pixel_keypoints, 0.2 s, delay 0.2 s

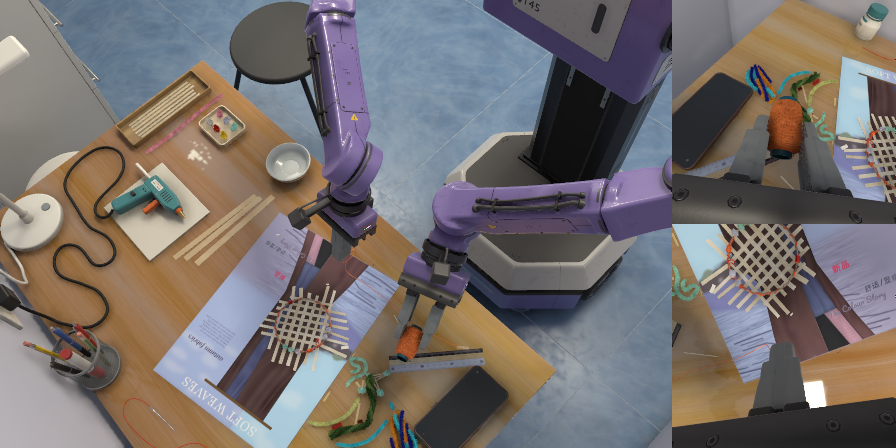R 9 45 1112, -7 64 77, -66 -60 44, 0. L 122 175 1027, -31 92 23, -88 -37 29, 31. Camera 1103, -12 -46 -88

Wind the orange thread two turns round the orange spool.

R509422484509515471500508470 L622491482572577481581590488
